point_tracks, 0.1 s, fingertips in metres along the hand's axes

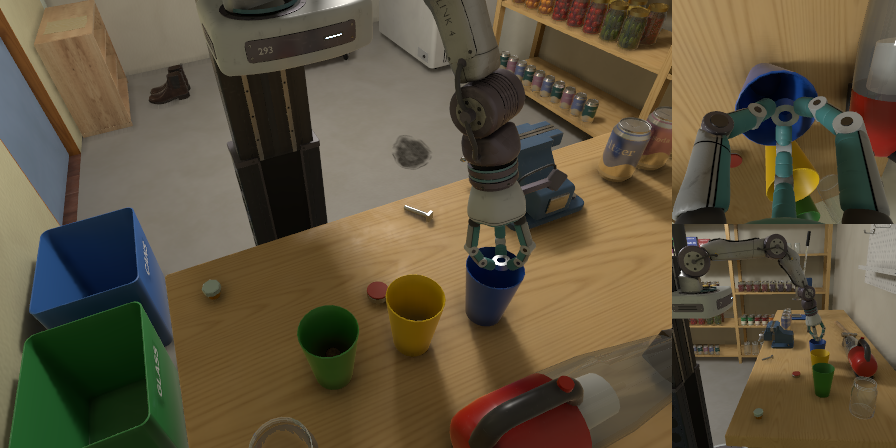R 234 49 627, 26 83 50, -30 56 -77, 18, tips 0 -15 122, 14 8 123, -14 8 122. Camera 609, -7 -72 -69
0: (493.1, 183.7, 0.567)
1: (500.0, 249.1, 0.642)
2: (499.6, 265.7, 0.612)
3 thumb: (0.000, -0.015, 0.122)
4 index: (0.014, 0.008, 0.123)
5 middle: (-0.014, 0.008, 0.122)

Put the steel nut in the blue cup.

0: (493.7, 190.3, 0.572)
1: (500.3, 257.6, 0.641)
2: (500.1, 267.9, 0.623)
3 thumb: (0.000, -0.007, 0.119)
4 index: (0.003, 0.001, 0.117)
5 middle: (-0.003, 0.002, 0.117)
